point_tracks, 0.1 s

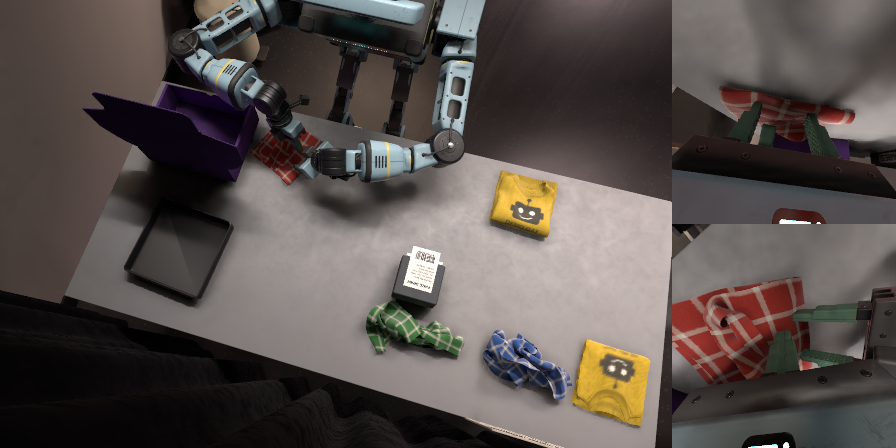R -116 -237 1445, 30 49 82, 70 47 -54, 0. L -96 -197 1447, -43 -15 89, -65 74 -19, 60. Base. Camera 2142, -4 -30 -95
0: (281.6, 119.3, 1.347)
1: (294.9, 144.4, 1.451)
2: (299.2, 146.9, 1.440)
10: (319.5, 159.7, 1.341)
11: (294.9, 167.9, 1.440)
12: (312.1, 149.2, 1.455)
base: (0.000, 0.000, 0.000)

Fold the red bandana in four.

10: (319.9, 160.7, 1.346)
11: (295.4, 168.8, 1.445)
12: (312.6, 150.2, 1.461)
